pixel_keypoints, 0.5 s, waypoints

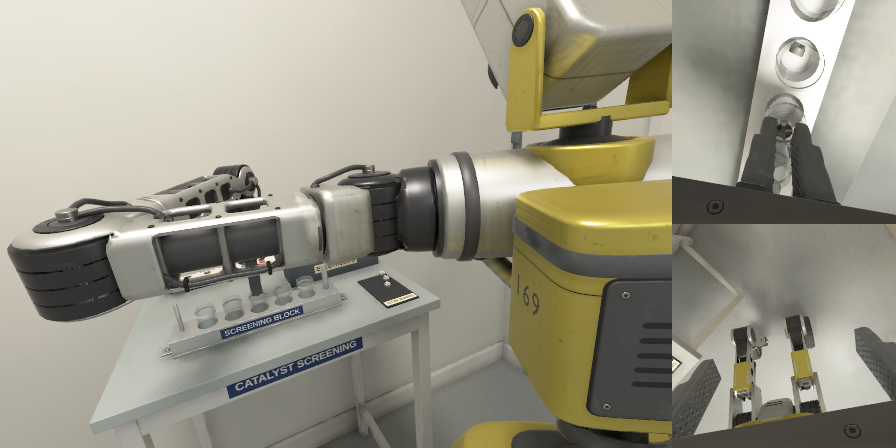R 439 -156 618, 11 96 27, 98 -6 -19, 110. L -160 124 598, 11 96 27, 38 21 -90, 13. Base. Camera 346, -11 -96 -27

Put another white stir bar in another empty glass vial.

R716292500 L408506500420599491418585509 B500500500
